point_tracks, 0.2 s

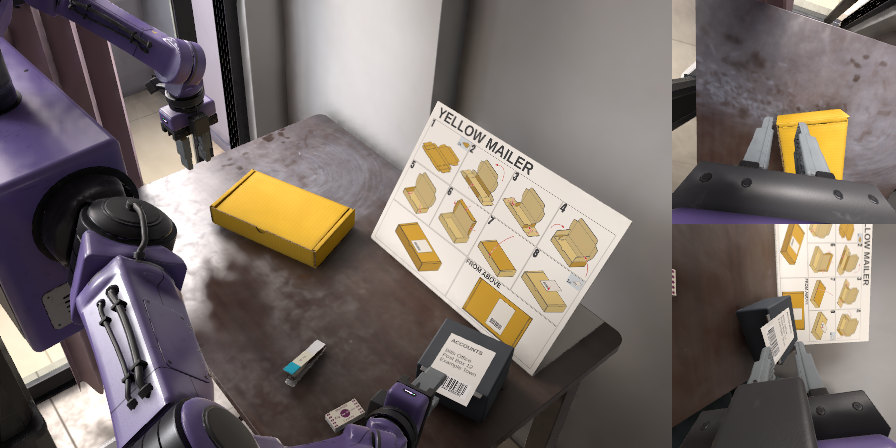R 135 234 990, 49 -22 85, 22 -91 -36, 30. L -275 -130 1362, 0 74 67, 75 -45 49, 30. Base. Camera 957, 0 -74 -67
0: (394.9, 426.6, 0.889)
1: (425.1, 401.6, 0.999)
2: (434.6, 372.9, 0.981)
10: (185.8, 104.3, 1.282)
11: (205.5, 151.5, 1.375)
12: (183.9, 161.7, 1.350)
base: (0.000, 0.000, 0.000)

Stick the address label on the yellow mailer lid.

0: (393.5, 451.6, 0.899)
1: (424.3, 421.9, 1.009)
2: (433.1, 394.2, 0.990)
10: (186.3, 104.4, 1.282)
11: (205.9, 151.6, 1.375)
12: (184.2, 161.8, 1.351)
